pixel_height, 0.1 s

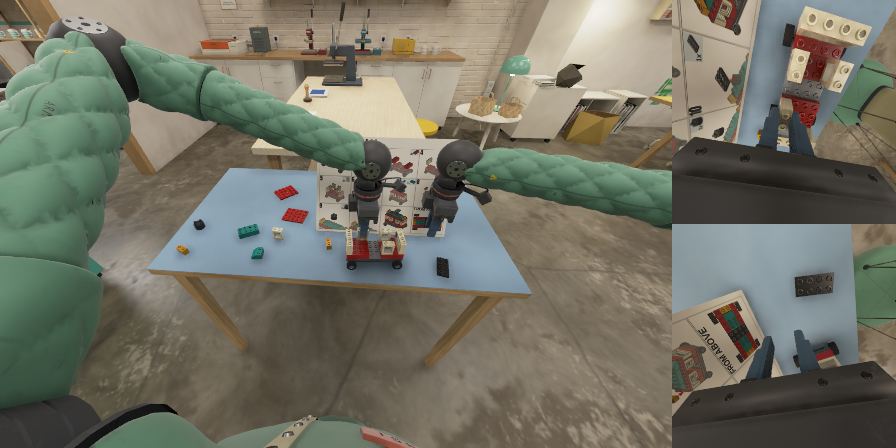R 269 449 455, 0 100 0, -19 0 -98, 29. L 75 446 447, 0 100 0, 1 0 -100, 14. Base. Head 6 43. Camera 540, 0 69 72, 100 0 0

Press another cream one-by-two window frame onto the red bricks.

R430227091 L362229091500500500486 B500500500
